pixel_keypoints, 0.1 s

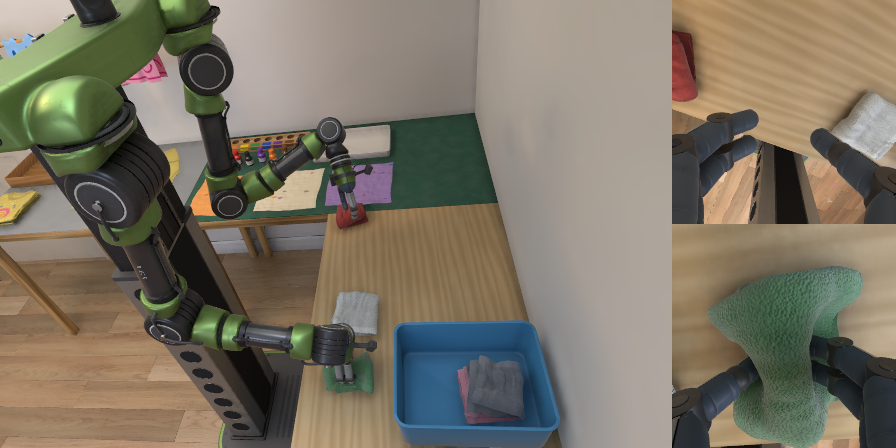R 33 369 1145, 17 73 66, -10 68 -72, 27, tips 0 -21 144, 12 22 146, -12 23 146. L 46 -42 1328, 19 77 61, 23 56 -79, 42, tips 0 30 145, 12 -29 147, -12 -29 147. Base. Camera 1062, -17 -73 -66

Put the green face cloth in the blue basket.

R504674502513704497511720507t500506499i500493499m500493499 L507427500517487497512468503t500501500i500499500m500500500 B500500500
